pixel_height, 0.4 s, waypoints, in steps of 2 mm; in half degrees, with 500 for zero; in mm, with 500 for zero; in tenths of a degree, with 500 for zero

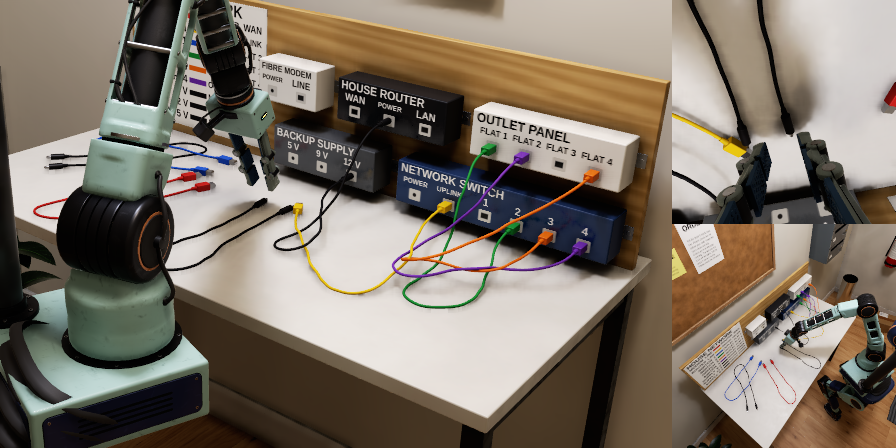R -109 627 1606, 21 91 36, -86 0 50, 32. Base. Camera 1492, 2 41 91, 100 -4 0

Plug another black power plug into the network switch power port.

R257195412501499501500 B500500500
